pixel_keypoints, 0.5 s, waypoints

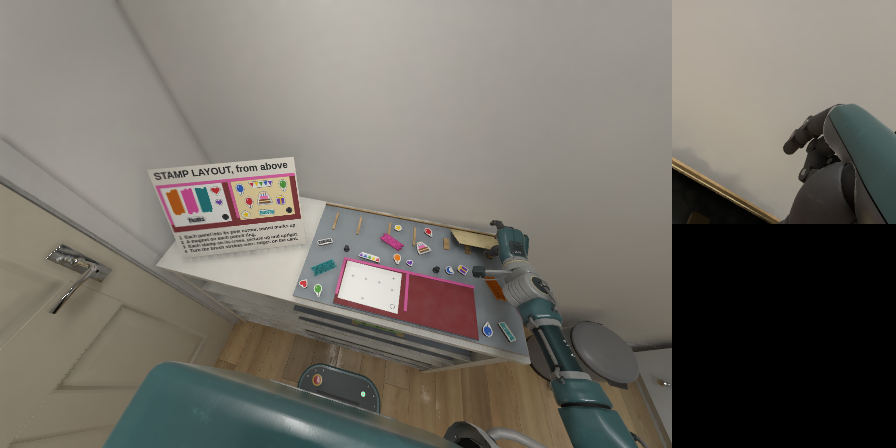R 490 39 712, 17 -9 98, 17 -98 -12, 50, tips 15 0 125, 15 87 125, 6 44 74, -9 40 66, -21 39 60. Base. Head 14 54. Camera 693, 0 -59 -81

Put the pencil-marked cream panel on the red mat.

R674527500650526497654508502t500520500i500476500m500500500l499500499 B500500500
